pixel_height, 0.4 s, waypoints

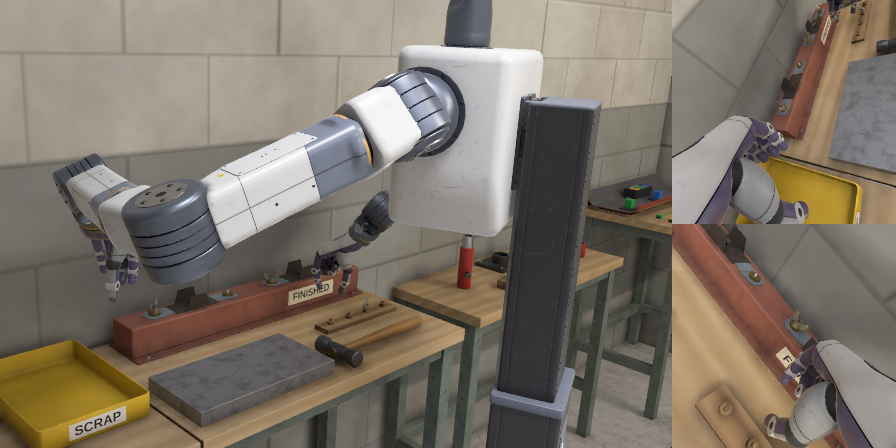R 14 581 1600, -3 100 0, -91 -3 41, 24, tips 15 20 124, 15 74 125, 6 44 74, -10 40 66, -21 39 60. L -340 431 1149, 0 100 0, -2 0 -100, 64, tips 15 -8 124, 21 -86 126, 4 -86 126, -13 -86 122, -28 -88 109. Base. Camera 669, 1 26 97, 100 -5 0

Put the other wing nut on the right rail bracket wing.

R365290065499513497500t500500500i500500500m500500500r499500500l500500500 L120284238t500500500i500499500m500500500r500500500l500500500 B500500500
